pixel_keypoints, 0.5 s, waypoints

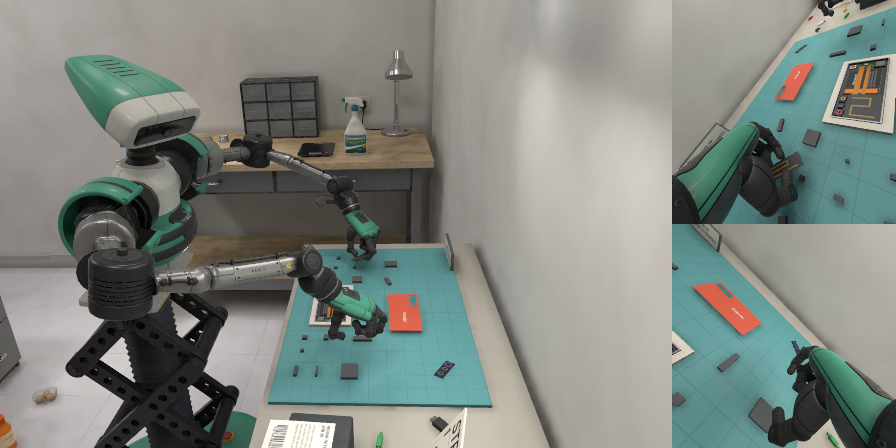R 46 239 1114, 4 92 40, 99 -8 9, 33, tips 15 14 109, 15 80 110, 6 44 74, -10 40 66, -22 39 59. L 71 101 1531, -3 94 33, -72 -25 65, 9, tips 18 -30 107, 18 -62 108, 7 -44 64, -10 -42 58, -21 -41 52. Base. Camera 752, -4 -91 -40

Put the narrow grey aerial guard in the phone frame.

R519595500507670500535667500t500499501i500500500m500500500r500500500l500500500 L500539372501599382502605380t500497498i501504498m500500500r500501500l500500501 B500500500
